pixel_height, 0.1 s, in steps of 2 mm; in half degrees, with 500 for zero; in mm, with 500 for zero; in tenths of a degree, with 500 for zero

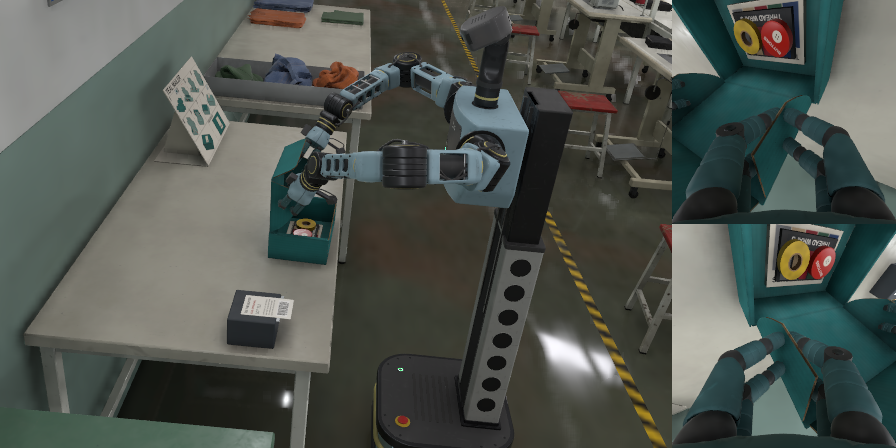R -39 853 1870, -47 76 -44, 10 -45 -89, 0, tips 19 -6 130, 19 9 131, -19 9 132, -19 -6 130. L -57 853 1639, -40 76 51, -24 45 -86, 0, tips 19 6 130, 19 -8 132, -19 -9 131, -19 6 130. Base. Camera 1807, 4 48 87, 100 -8 0

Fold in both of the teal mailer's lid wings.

R302170473499500509500t500511495i500480489m500479489r500517491 L292205473502500508500t500489495i500520489m500520489r500484492 B500500500
